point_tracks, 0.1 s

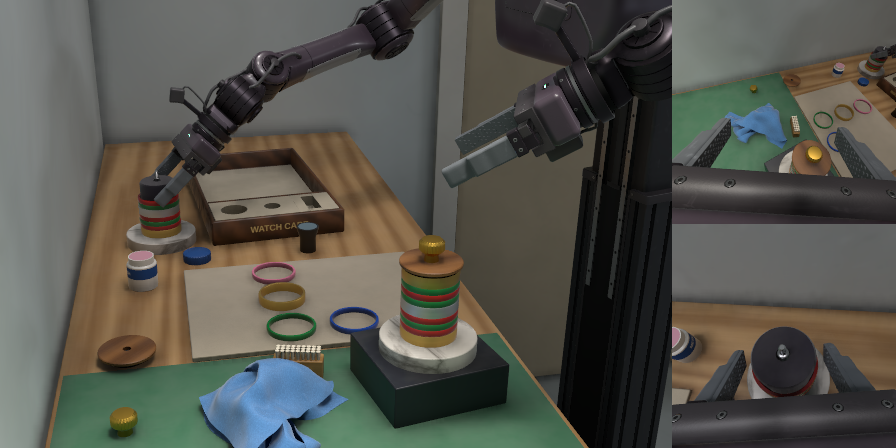R -307 -58 1465, -68 74 2, -35 -35 87, 82. L 133 -70 885, -82 43 38, 24 -35 91, 110. Base. Camera 587, 0 -93 -37
0: (204.2, 137.9, 1.462)
1: (162.6, 198.7, 1.421)
2: (152.5, 180.2, 1.509)
10: (568.4, 100.0, 0.840)
11: (468.0, 139.4, 0.944)
12: (455.3, 174.2, 0.826)
base: (0.000, 0.000, 0.000)

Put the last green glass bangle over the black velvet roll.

0: (207.6, 134.8, 1.462)
1: (166.1, 195.6, 1.420)
2: (155.8, 177.2, 1.508)
10: (568.2, 100.0, 0.839)
11: (467.9, 139.4, 0.944)
12: (455.1, 174.2, 0.826)
